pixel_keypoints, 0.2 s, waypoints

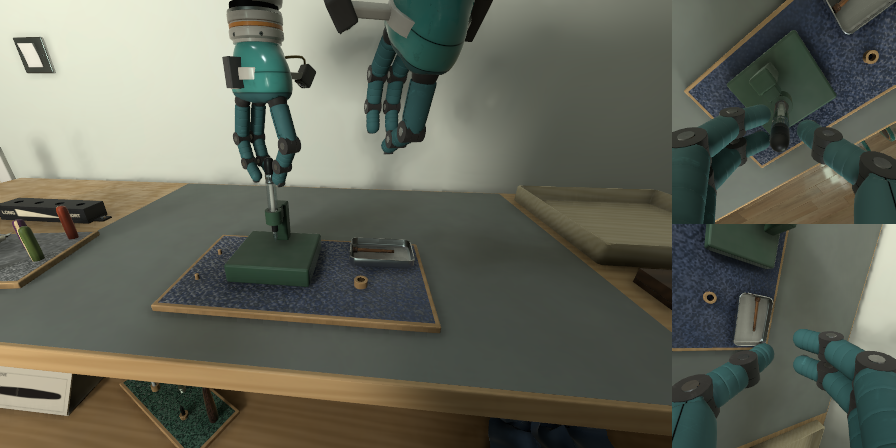R 58 -106 328, -13 51 85, -16 -86 49, 14, tips 0 -17 146, 12 15 147, -12 15 146. L -88 -71 390, 0 91 42, 70 30 -65, 20, tips 0 19 145, 12 -18 147, -12 -18 146. Base. Head 8 25. Camera 1058, 0 -91 -42

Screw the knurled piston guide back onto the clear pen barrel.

R593178501555377495546341502t500500500i500501500m500500500 L425270499451421520421418481t500501500i500500500m500500500 B500500500
